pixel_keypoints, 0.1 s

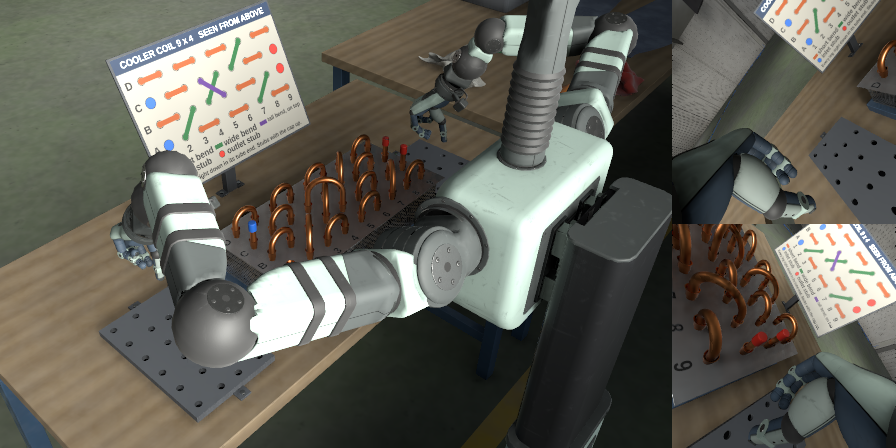R 200 -195 1524, 12 78 61, -93 -12 34, 23, tips 12 -1 104, 17 35 97, 4 34 94, -8 28 56. L -300 62 1077, 0 79 62, 74 41 -53, 18, tips 13 -4 104, 16 -35 98, 4 -35 94, -8 -27 57. Base. Camera 1838, 0 -78 -63

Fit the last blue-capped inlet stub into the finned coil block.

R602300527610372525596369525t500499500i500500500m500500500r500500501 L296466500317564501304551499t500500500i500500500m500500500r500500500 B500500500
